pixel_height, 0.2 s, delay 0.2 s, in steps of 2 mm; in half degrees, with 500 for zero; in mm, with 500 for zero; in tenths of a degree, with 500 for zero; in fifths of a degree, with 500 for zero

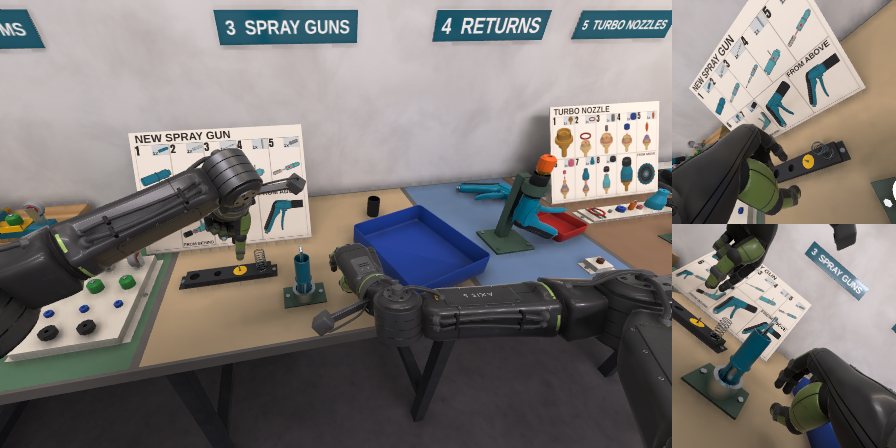R 10 444 438, -17 83 53, -27 -56 78, 18, tips 15 30 124, 23 63 125, 7 63 125, -10 40 66, -22 39 60. L -200 382 457, -12 99 -6, 43 -1 -90, 22, tips 15 -21 125, 16 -74 126, 7 -44 74, -10 -40 66, -21 -39 60. Base. Head -11 35. Camera 1283, 0 58 81, 100 0 0

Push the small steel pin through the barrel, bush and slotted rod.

Rt500500499i500500500m500501500r500500500l500500500 L234243447495500513482t500489499i500514499m500500500r500500499l500499499 B500500500
